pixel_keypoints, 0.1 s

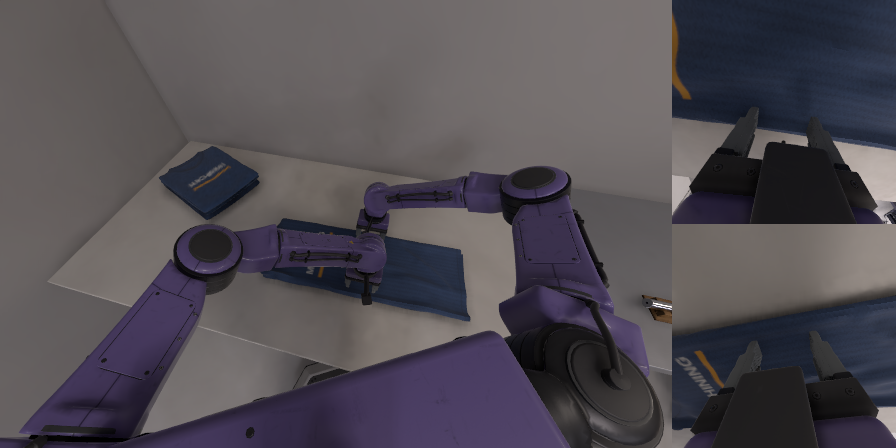R 120 47 823, 0 58 81, 97 19 -13, 70. L 78 189 722, 0 58 81, 97 19 -13, 70. Base. Head -14 54. Camera 1535, 0 -58 -81

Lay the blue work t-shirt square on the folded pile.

R537491514 L528567515 B500500500 E501500
